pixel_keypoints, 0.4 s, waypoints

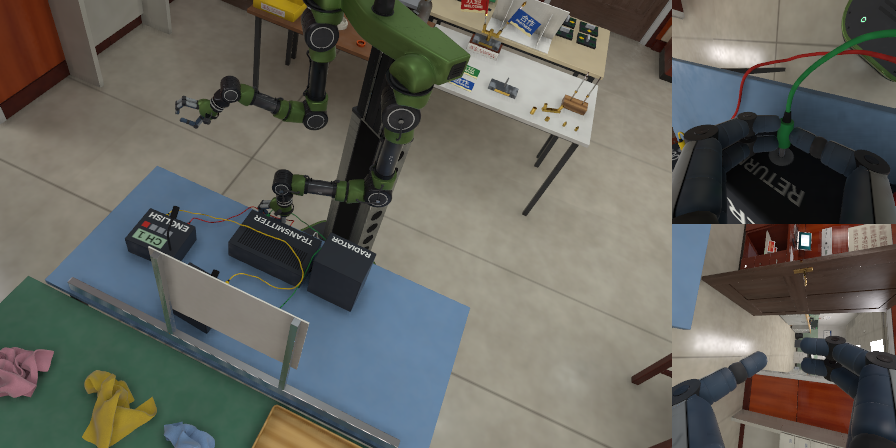R -599 -410 1910, -98 20 -1, -10 -57 -82, 32, tips 0 -25 129, 12 24 131, -12 24 131. L -277 -26 2006, -61 35 71, 71 64 29, 8, tips 0 13 128, 12 -12 130, -12 -12 130. Base. Camera 1631, 16 -60 -78

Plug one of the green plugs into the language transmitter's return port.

R373328500344345500339329500t500500500i500499500m500499500 L445473498430492497427488498t500496498i500504499m500505498 B500500500
